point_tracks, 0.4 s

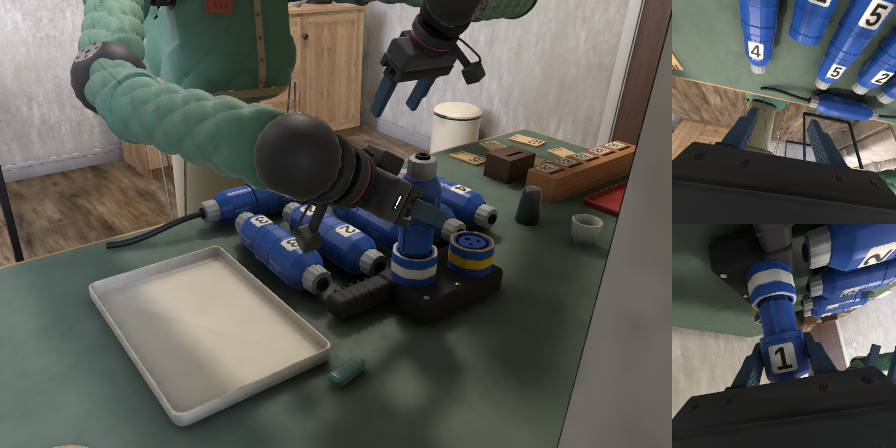R 104 -20 736, 68 23 69, -60 -37 71, 53. L 97 -194 961, -32 60 73, -80 25 -55, 68. Camera 1205, 2 -89 -45
0: (354.9, 180.4, 0.653)
1: (439.3, 217.7, 0.710)
2: (398.6, 197.3, 0.762)
10: (427.2, 43.5, 0.873)
11: (374.2, 107.6, 0.936)
12: (414.5, 100.4, 0.985)

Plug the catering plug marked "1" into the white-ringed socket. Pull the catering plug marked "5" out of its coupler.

0: (355.4, 191.1, 0.659)
1: (436.0, 225.6, 0.720)
2: (401.1, 207.7, 0.764)
10: (427.3, 43.9, 0.873)
11: (374.3, 108.0, 0.937)
12: (414.6, 100.7, 0.985)
